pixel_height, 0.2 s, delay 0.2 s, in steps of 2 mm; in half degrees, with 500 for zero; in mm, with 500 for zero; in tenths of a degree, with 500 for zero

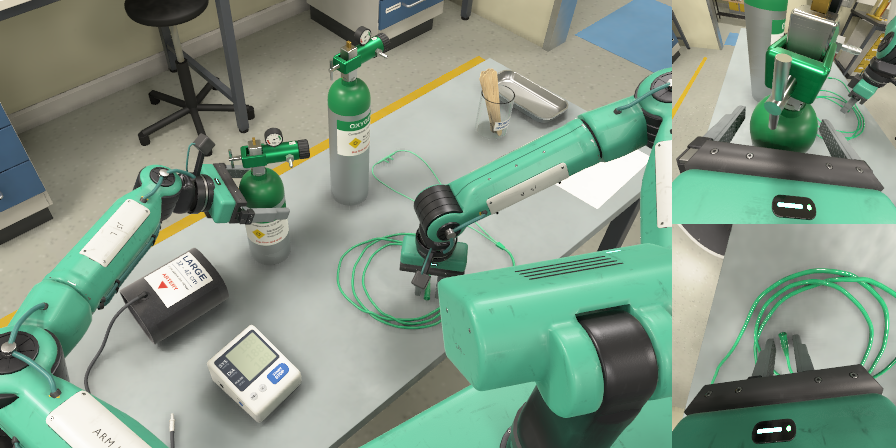R 153 930 672, 0 100 1, -98 0 19, 26. L -140 785 788, 79 44 43, 48 0 -88, 110. Base. Camera 1744, -2 74 67, 100 2 0

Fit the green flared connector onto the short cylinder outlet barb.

R427288407500500500478 L267192479500500500463 B500500500
